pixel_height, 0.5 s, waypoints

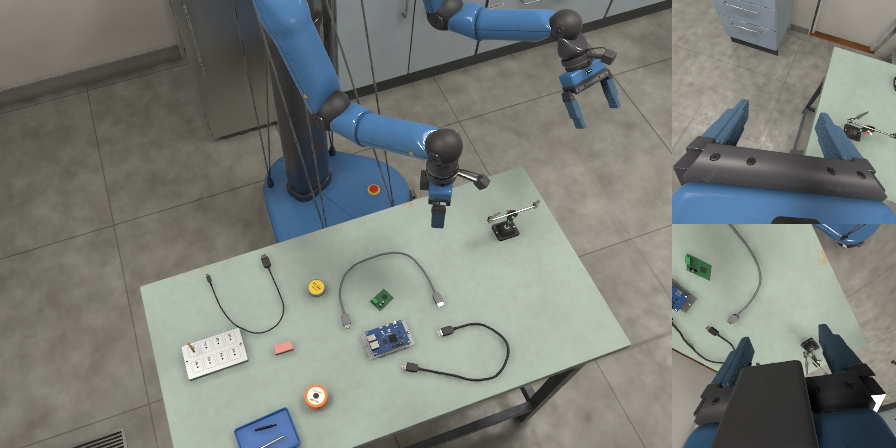R 208 1267 778, 7 100 0, 16 -1 99, 94. L 594 1205 990, 43 68 -59, -85 9 -52, 94. Base. Camera 1463, -2 87 50, 100 3 0

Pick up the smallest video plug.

R362227153480536516442 L595112259 B500500500
